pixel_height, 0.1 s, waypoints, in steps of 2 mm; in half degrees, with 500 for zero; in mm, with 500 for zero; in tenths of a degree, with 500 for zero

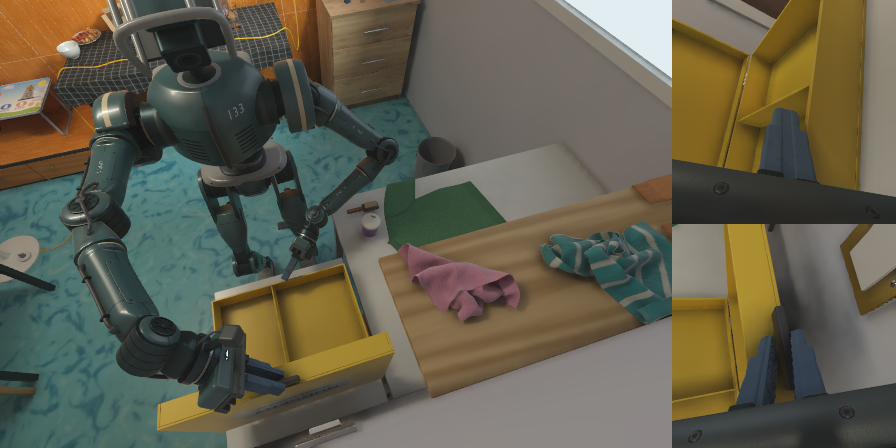R -118 577 28, 72 67 -18, 24 -48 -84, 14. L -177 877 327, -45 25 -86, -9 94 32, 0. Base. Camera 1730, -2 86 50, 100 3 0

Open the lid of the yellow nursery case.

R274382576499501500503 L285275426 B500500500
